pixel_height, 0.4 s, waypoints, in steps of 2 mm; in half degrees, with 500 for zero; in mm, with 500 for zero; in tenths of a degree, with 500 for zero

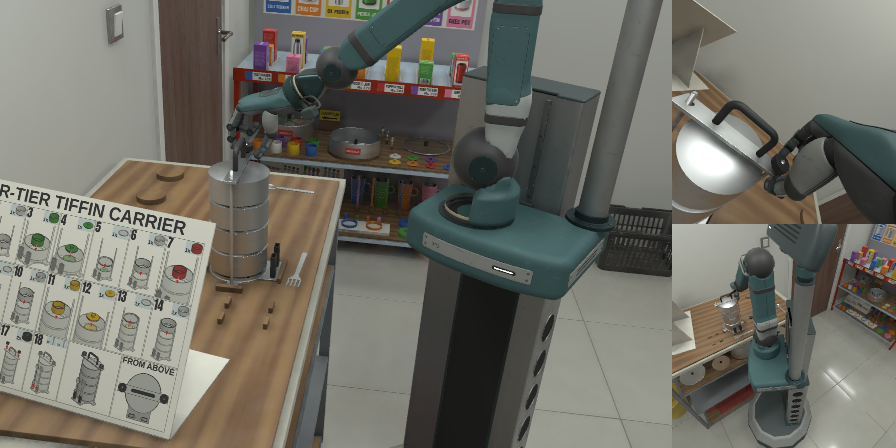R -140 480 1271, -25 96 10, -94 -26 21, 20, tips 15 22 125, 15 71 126, 6 44 73. Base. Camera 1620, 3 45 90, 100 -6 0

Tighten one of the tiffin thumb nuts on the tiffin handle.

R245145572490507487501t500499499i501500500m500500502 B500500500
